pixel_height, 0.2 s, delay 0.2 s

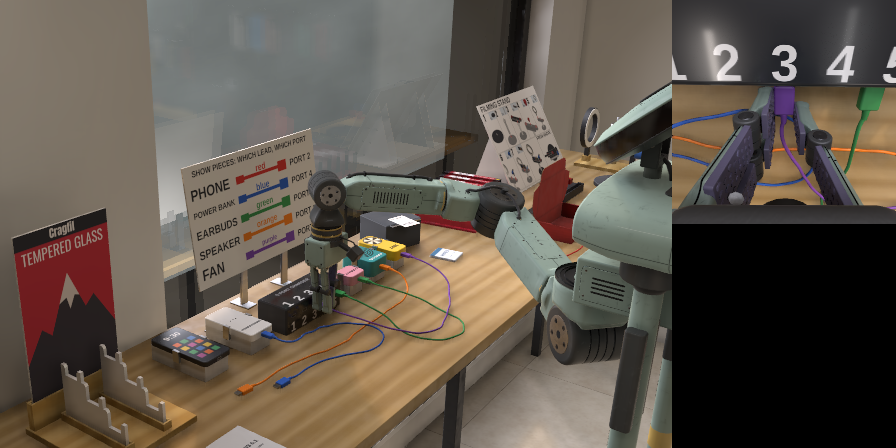R -9 776 1614, 1 100 0, 58 0 82, 16. Base. Camera 830, 1 35 94, 100 -1 0

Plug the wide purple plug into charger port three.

R321299054501500501484
